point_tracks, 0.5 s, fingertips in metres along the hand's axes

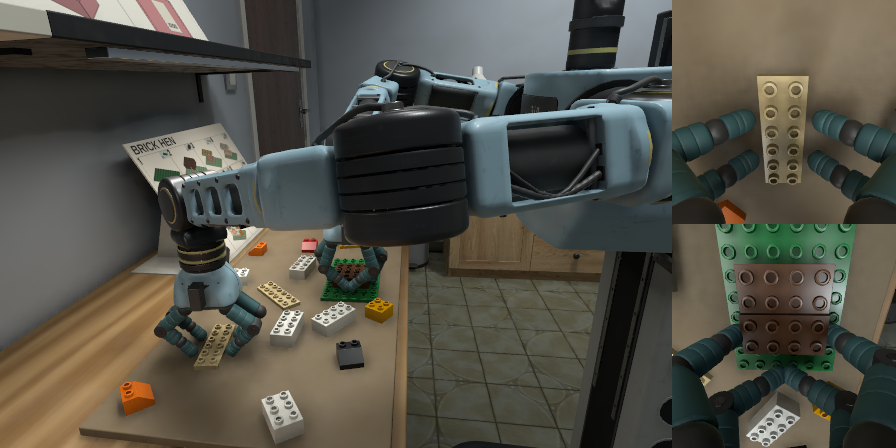R 24 98 707, 2 93 37, 99 3 -13, 56, tips 19 -36 128, 19 36 130, -19 5 124, -19 -4 123. L -167 178 584, 4 95 32, 100 -3 -3, 38, tips 19 27 112, 19 -27 112, -19 -27 112, -19 27 111. Base. Camera 1157, -4 -95 -32
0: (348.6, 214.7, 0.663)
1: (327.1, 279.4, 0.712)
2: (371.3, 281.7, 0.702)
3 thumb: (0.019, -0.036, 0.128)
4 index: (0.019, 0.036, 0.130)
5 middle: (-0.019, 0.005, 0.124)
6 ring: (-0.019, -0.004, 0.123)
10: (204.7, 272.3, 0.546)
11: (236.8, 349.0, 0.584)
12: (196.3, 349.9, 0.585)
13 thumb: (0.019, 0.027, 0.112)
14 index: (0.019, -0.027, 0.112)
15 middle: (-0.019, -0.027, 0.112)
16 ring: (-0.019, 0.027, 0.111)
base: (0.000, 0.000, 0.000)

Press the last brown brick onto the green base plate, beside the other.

0: (347.8, 209.9, 0.659)
1: (330.4, 275.3, 0.708)
2: (365.9, 277.2, 0.700)
3 thumb: (0.019, 0.014, 0.105)
4 index: (0.019, -0.028, 0.084)
5 middle: (-0.019, -0.027, 0.095)
6 ring: (-0.019, 0.028, 0.094)
10: (204.6, 275.7, 0.548)
11: (237.7, 352.0, 0.585)
12: (195.4, 352.8, 0.587)
13 thumb: (0.019, 0.030, 0.113)
14 index: (0.019, -0.028, 0.112)
15 middle: (-0.019, -0.028, 0.112)
16 ring: (-0.019, 0.029, 0.113)
